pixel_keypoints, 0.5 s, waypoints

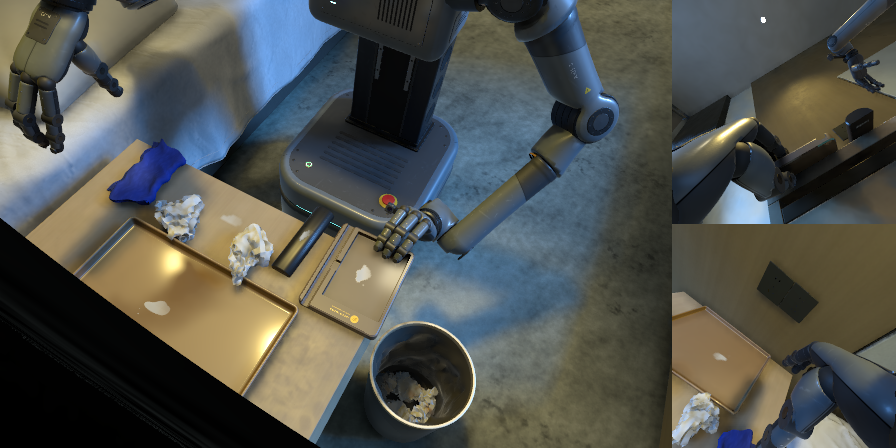R -344 -150 630, -5 56 83, -49 71 -51, 96, tips 17 -13 122, 29 106 124, 6 107 125, -18 107 121. L 82 45 809, -62 63 -46, -6 55 83, 4, tips 17 -35 124, 24 -57 125, 6 -56 125, -13 -56 121. Camera 696, 5 -56 -83

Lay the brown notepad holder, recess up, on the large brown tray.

R206216500 L583468487546536485548528490t502483494i499513495m500506496r500499499
